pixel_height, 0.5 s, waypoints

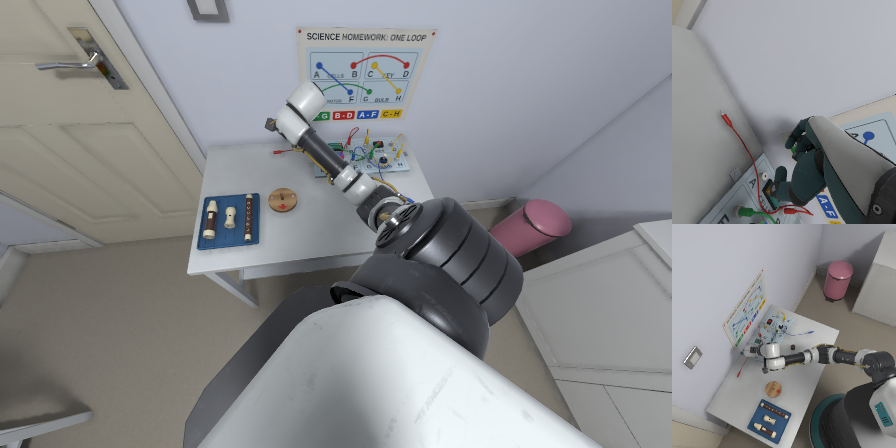R -73 491 642, 19 95 26, -50 -13 85, 16, tips 17 25 106, 17 69 108, 7 43 74, -10 40 66, -22 39 60. Base. Head -52 57. Camera 639, 6 87 50, 100 -7 0

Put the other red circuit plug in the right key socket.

R280138082466516558501t500500500i500500500m500500499r500500499l500500500 B500500500 E501500
